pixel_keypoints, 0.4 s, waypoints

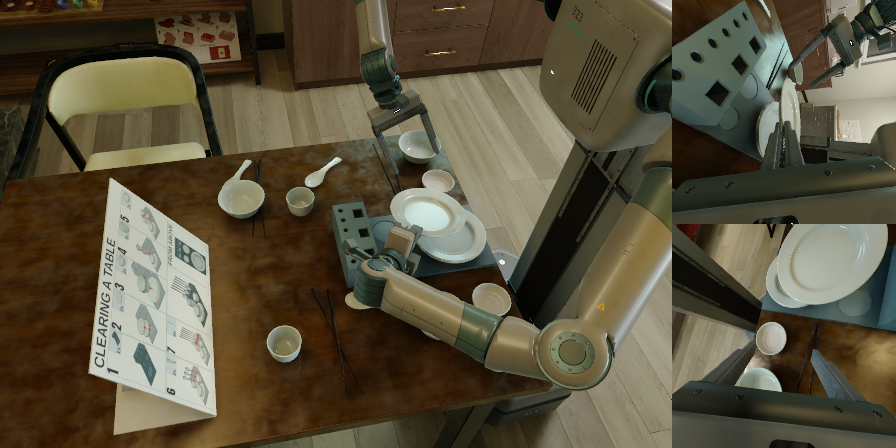R 202 -168 1358, 41 74 54, -90 44 8, 103. L 176 19 1174, 41 -34 85, 22 -87 -45, 3. Base. Camera 1039, 2 -64 -77

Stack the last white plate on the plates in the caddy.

R568316523602354539560398507 L571540536597513527594522525 B500500500
